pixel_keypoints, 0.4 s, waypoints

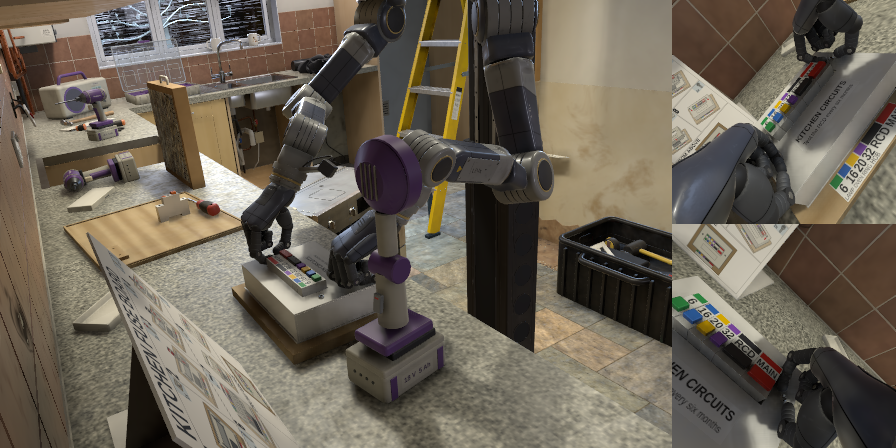R -115 67 1022, 11 92 38, -79 31 -53, 1, tips 11 35 105, 26 58 107, 7 45 70, -10 42 61, -21 41 56. L 37 106 890, 10 92 37, 98 -15 12, 0, tips 18 -40 104, 19 -53 104, 7 -44 70, -10 -41 62, -21 -40 56. Base. Camera 1402, -10 -92 -37

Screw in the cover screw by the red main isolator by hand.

R426463501440551499432555501t501506499i500493499m500500500r500500500l500500499 L516501504528601503516605503t500501502i499498503m500500499r500500500l500500500 B500500500
